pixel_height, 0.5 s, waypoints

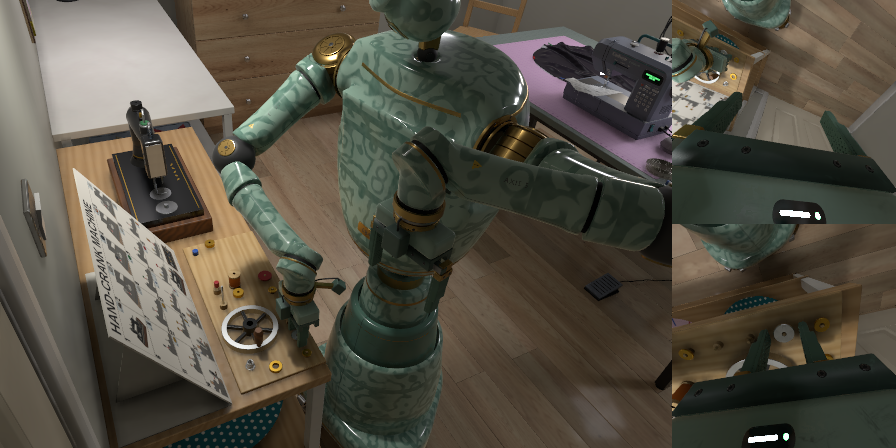R -20 913 732, 0 100 -1, 44 -1 -90, 40. L 140 558 558, 0 100 0, 64 0 -77, 110. Base. Camera 940, 4 63 77, 100 -7 0

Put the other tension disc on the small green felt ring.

R297331030500500500478 L401279381
